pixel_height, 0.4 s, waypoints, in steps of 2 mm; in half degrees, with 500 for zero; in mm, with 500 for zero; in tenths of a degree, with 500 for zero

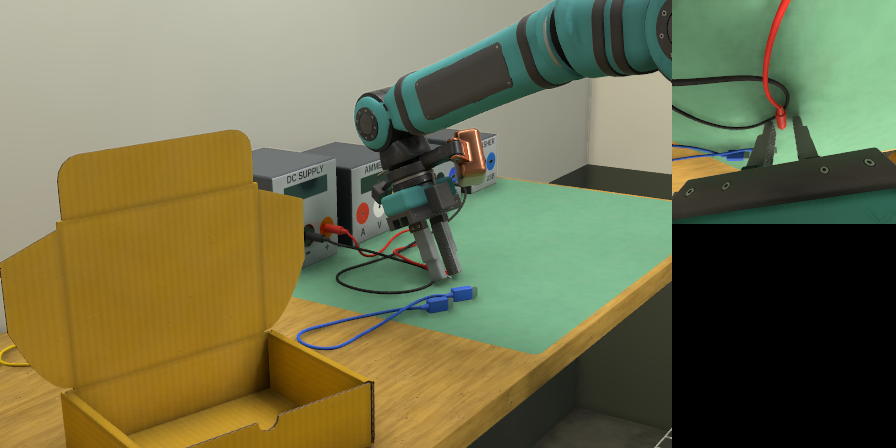R 140 473 1381, 31 90 -30, 68 1 74, 25. Base. Camera 1340, -1 28 96, 100 2 0

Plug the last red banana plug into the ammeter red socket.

R444269433501500499475 B500500500
